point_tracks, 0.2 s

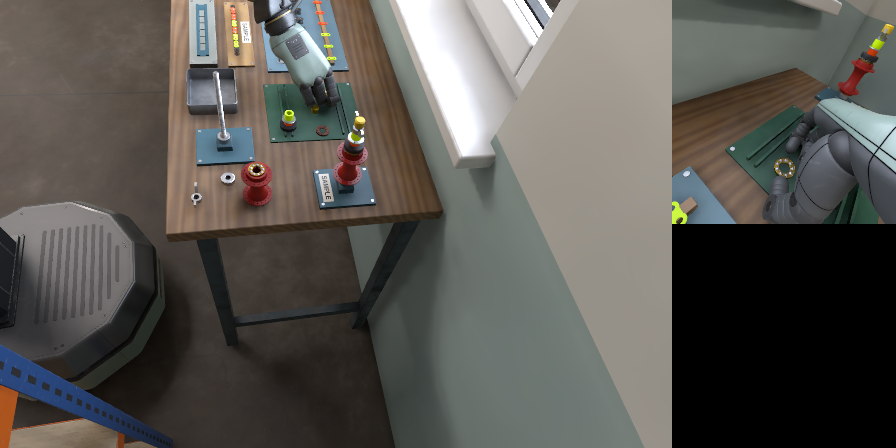R -32 -289 982, 16 40 90, 50 75 -42, 22, tips 23 28 129, 23 85 130, 8 53 89, -13 49 79. Base. Camera 1467, 13 -52 -85
0: (309.3, 54.1, 0.873)
1: (316.1, 88.2, 0.990)
2: (325.3, 100.0, 0.973)
3: (0.023, 0.028, 0.129)
4: (0.023, 0.085, 0.130)
5: (0.008, 0.053, 0.089)
6: (-0.013, 0.049, 0.079)
base: (0.000, 0.000, 0.000)

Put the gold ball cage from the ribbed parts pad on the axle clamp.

0: (309.3, 54.2, 0.873)
1: (316.7, 89.1, 0.989)
2: (324.6, 99.2, 0.974)
3: (0.022, 0.033, 0.129)
4: (0.023, 0.080, 0.130)
5: (0.008, 0.052, 0.089)
